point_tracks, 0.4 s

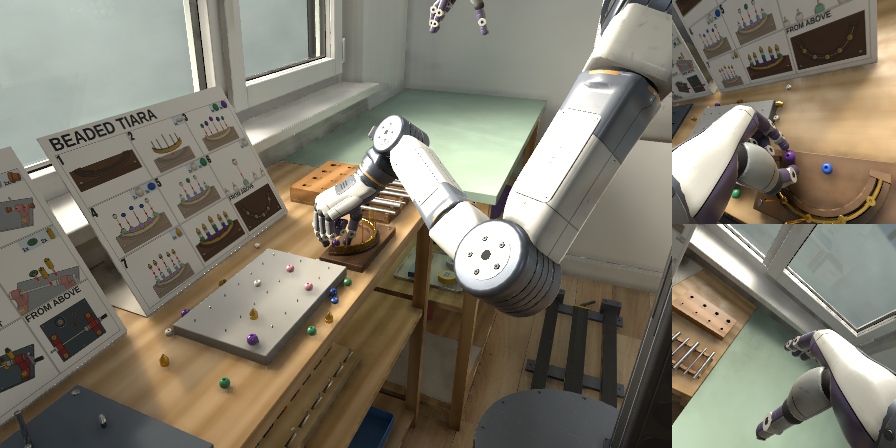R 280 -447 1183, 1 90 44, -89 -19 41, 96, tips 15 -12 123, 21 106 124, 4 106 125, -13 107 122, -28 104 102. L 0 29 956, -1 85 53, 99 -7 13, 12, tips 15 -27 124, 15 -65 125, 6 -44 74, -10 -40 66, -21 -39 59. Base. Camera 475, -1 -90 -44
0: (463.0, -30.8, 1.130)
1: (483.3, 28.6, 1.159)
2: (433.1, 26.7, 1.207)
3: (0.015, -0.012, 0.123)
4: (0.021, 0.106, 0.124)
5: (0.004, 0.106, 0.125)
6: (-0.013, 0.107, 0.122)
7: (-0.028, 0.104, 0.102)
10: (335.7, 180.9, 0.893)
11: (343.6, 238.2, 0.958)
12: (326.3, 239.4, 0.954)
13: (0.015, -0.027, 0.124)
14: (0.015, -0.065, 0.125)
15: (0.006, -0.044, 0.074)
16: (-0.010, -0.040, 0.066)
17: (-0.021, -0.039, 0.059)
base: (0.000, 0.000, 0.000)

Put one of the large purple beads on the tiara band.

10: (335.8, 180.7, 0.893)
11: (341.2, 238.2, 0.957)
12: (328.9, 239.1, 0.955)
13: (0.015, -0.035, 0.124)
14: (0.016, -0.059, 0.125)
17: (-0.022, -0.039, 0.060)
